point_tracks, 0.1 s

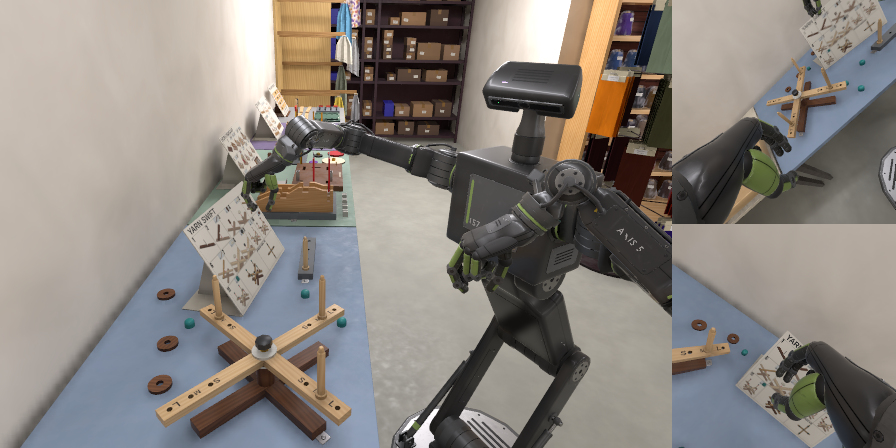R -197 -48 1131, -4 91 41, -100 -5 2, 22, tips 15 28 124, 24 65 125, 7 65 125, -10 40 66, -22 39 60. L 245 104 743, -1 91 41, 99 7 -13, 29, tips 15 -25 124, 23 -68 125, 6 -70 125, -10 -40 66, -21 -39 59. Base. Camera 772, 1 -91 -42
0: (258.5, 160.5, 1.082)
1: (268.1, 205.3, 1.131)
2: (252.2, 204.5, 1.131)
3: (0.015, 0.028, 0.124)
4: (0.024, 0.065, 0.125)
5: (0.007, 0.065, 0.125)
6: (-0.010, 0.040, 0.066)
7: (-0.022, 0.039, 0.060)
10: (487.5, 219.3, 0.694)
11: (491.4, 284.4, 0.740)
12: (462.3, 281.9, 0.746)
13: (0.015, -0.025, 0.124)
14: (0.023, -0.068, 0.125)
15: (0.006, -0.070, 0.125)
16: (-0.010, -0.040, 0.066)
17: (-0.021, -0.039, 0.059)
base: (0.000, 0.000, 0.000)

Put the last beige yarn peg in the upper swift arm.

0: (269.3, 149.4, 1.115)
1: (278.7, 193.2, 1.164)
2: (263.0, 192.9, 1.163)
3: (0.014, 0.028, 0.124)
4: (0.024, 0.066, 0.125)
6: (-0.010, 0.040, 0.065)
7: (-0.021, 0.039, 0.059)
10: (471.6, 206.1, 0.744)
11: (475.8, 269.0, 0.785)
12: (449.7, 263.9, 0.801)
13: (0.015, -0.027, 0.124)
14: (0.023, -0.067, 0.125)
15: (0.006, -0.068, 0.125)
